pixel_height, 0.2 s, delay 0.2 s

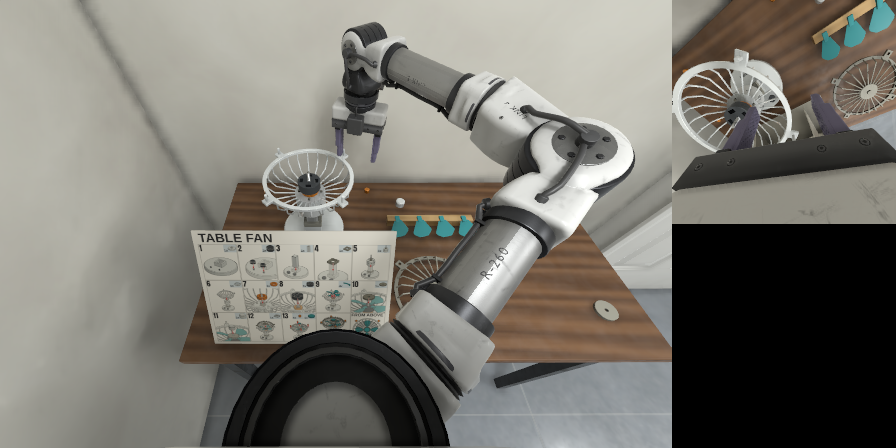R 50 395 533, 0 100 1, 95 0 -30, 73. Base. Head 0 52. Camera 697, 0 78 62, 100 0 0

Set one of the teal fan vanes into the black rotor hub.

R356152302 B507432499 E499499
